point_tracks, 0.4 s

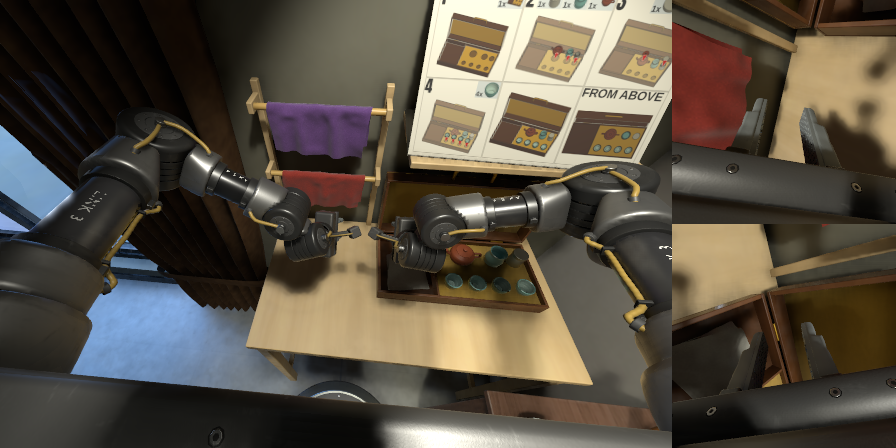R 167 25 708, -2 -16 99, 6 -99 -16, 36. L 6 12 718, 32 -13 94, -6 99 15, 36. Base. Head 5 52. Camera 757, 0 -62 -78
0: (406.8, 241.4, 0.589)
1: (393.0, 241.4, 0.712)
2: (395.1, 221.8, 0.703)
10: (321.6, 234.2, 0.606)
11: (336.6, 236.6, 0.723)
12: (337.9, 217.6, 0.714)
base: (0.000, 0.000, 0.000)
head: (0.079, 0.899)

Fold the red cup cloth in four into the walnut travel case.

0: (389.9, 234.4, 0.570)
1: (377.6, 229.7, 0.693)
2: (379.8, 209.9, 0.677)
10: (293.7, 226.4, 0.586)
11: (312.3, 224.4, 0.704)
12: (313.0, 205.2, 0.689)
head: (0.078, 0.898)
